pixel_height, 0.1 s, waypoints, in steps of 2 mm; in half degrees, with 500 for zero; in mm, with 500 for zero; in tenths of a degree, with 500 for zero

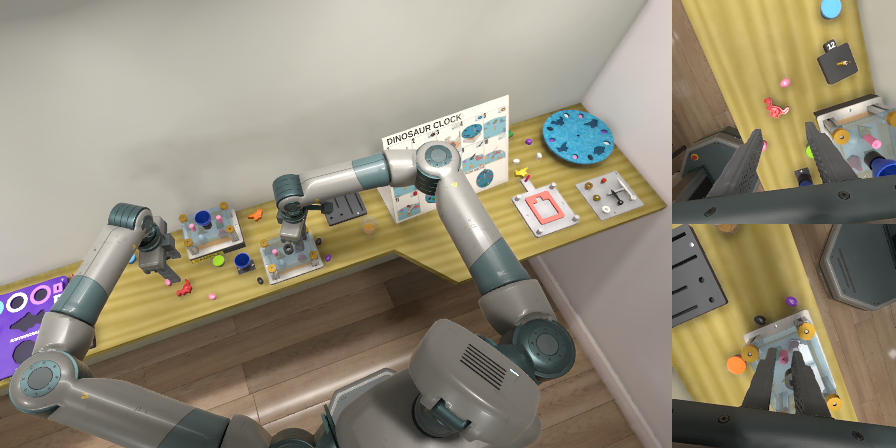R -130 1094 523, 0 100 0, -19 0 -98, 21. L -459 1053 433, 0 100 0, -16 0 99, 58. Base. Camera 2041, -3 88 47, 100 3 0

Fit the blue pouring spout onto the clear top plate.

R311235489500500500500 L187263492500502500500 B500500500
